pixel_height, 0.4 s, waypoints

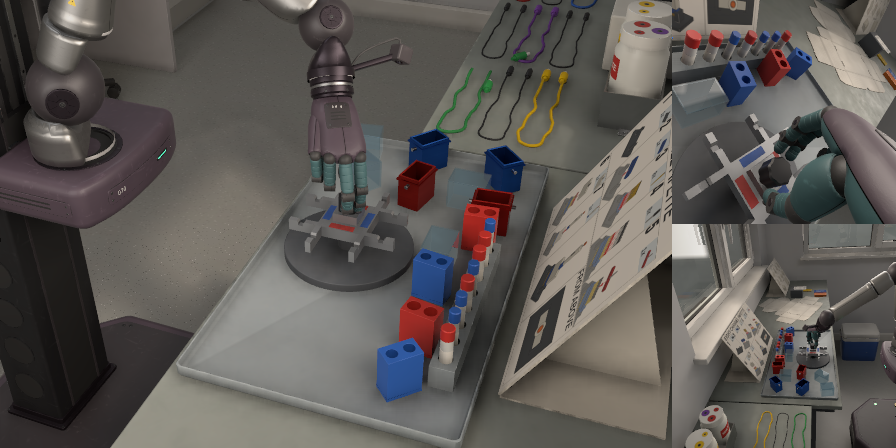R 13 676 1024, 0 100 0, 13 0 -99, 38, tips 14 20 124, 24 73 125, 6 74 125, -10 40 66, -22 39 60. Base. Camera 778, 0 58 82, 100 1 0

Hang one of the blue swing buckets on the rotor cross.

R362170122500500500501t499500500i500501500m500500500r500500500l501500499 B500501500
